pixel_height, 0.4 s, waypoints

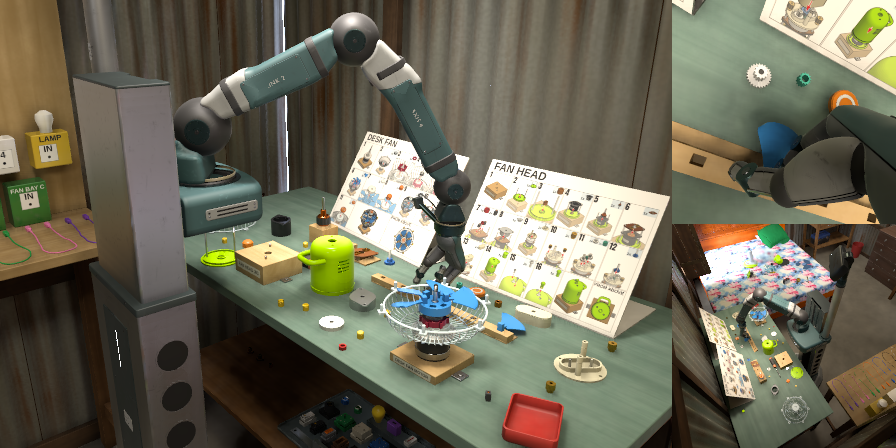R 203 579 1204, -56 80 -21, 75 60 28, 0, tips 51 36 120, 20 43 117, 5 40 64. Base. Camera 615, 0 33 94, 100 0 0

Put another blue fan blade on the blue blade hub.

R432285048500502500500i500499500m500499500 B500500500
